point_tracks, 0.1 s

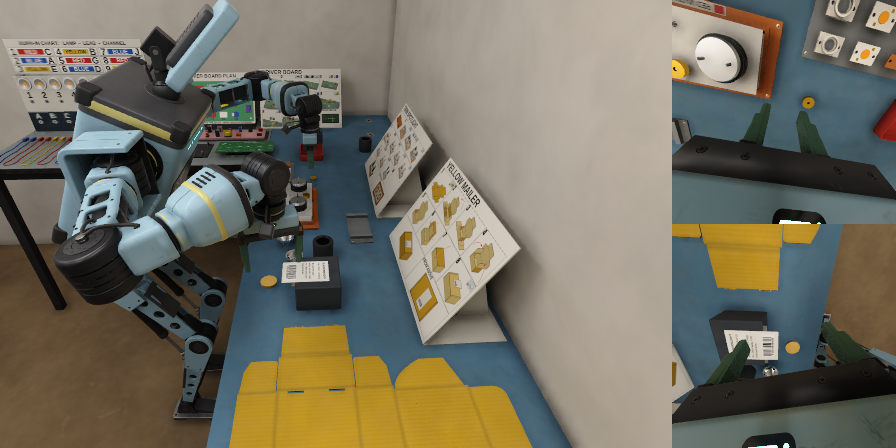R -136 80 847, -2 84 54, -94 17 -29, 102. L -93 -227 1434, 0 83 56, -5 -56 83, 38. Base. Camera 700, 1 -84 -55
0: (268.1, 212.4, 0.782)
1: (299.4, 254.3, 0.864)
2: (244.1, 265.0, 0.830)
10: (308.7, 130.0, 1.367)
11: (309.9, 158.1, 1.458)
12: (309.9, 164.7, 1.410)
base: (0.000, 0.000, 0.000)

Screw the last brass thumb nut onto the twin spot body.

0: (268.2, 212.4, 0.782)
1: (299.5, 254.3, 0.865)
2: (244.1, 265.0, 0.830)
10: (309.3, 134.1, 1.395)
11: (307.6, 161.6, 1.484)
12: (313.5, 167.6, 1.441)
